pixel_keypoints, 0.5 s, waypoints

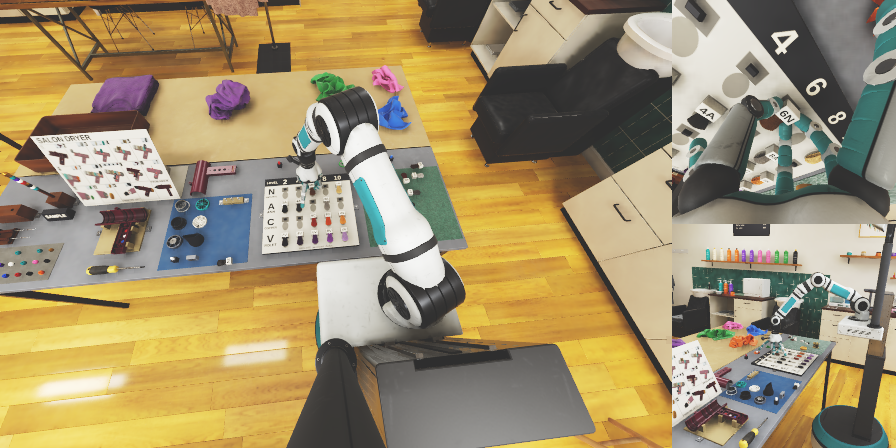R -113 -175 1025, 0 43 90, 100 -4 2, 22, tips 0 -16 149, 111 -36 130, 11 19 147, -10 17 146, -112 -36 130. Base. Camera 1687, 0 -43 -90

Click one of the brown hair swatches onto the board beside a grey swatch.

R472416500467442500482441500t500482496i501500499m507508500r492510499l500500500 B500500500
